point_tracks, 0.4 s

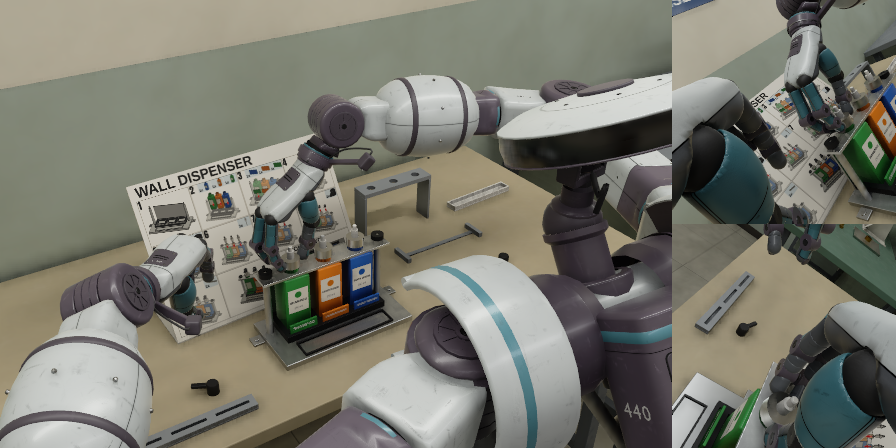R -82 55 1272, 3 86 52, -86 29 -43, 28, tips 21 33 153, 34 82 155, 9 80 154. L -208 106 1100, 11 49 87, -17 87 -46, 27, tips 22 -25 153, 22 -91 155, 8 -54 92. Base. Camera 1671, -2 -85 -52
0: (284.3, 195.1, 1.210)
1: (300.6, 250.0, 1.282)
2: (276.8, 258.2, 1.262)
3: (0.021, 0.033, 0.153)
4: (0.034, 0.082, 0.155)
5: (0.009, 0.080, 0.154)
10: (176.0, 257.4, 0.996)
11: (195.8, 305.9, 1.090)
12: (203.7, 278.4, 1.111)
13: (0.022, -0.025, 0.153)
14: (0.022, -0.091, 0.155)
15: (0.008, -0.054, 0.092)
base: (0.000, 0.000, 0.000)

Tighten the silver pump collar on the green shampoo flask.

0: (284.7, 195.2, 1.209)
1: (297.2, 252.8, 1.274)
2: (281.3, 255.2, 1.269)
3: (0.024, 0.058, 0.145)
4: (0.032, 0.068, 0.150)
5: (0.008, 0.068, 0.149)
14: (0.022, -0.090, 0.155)
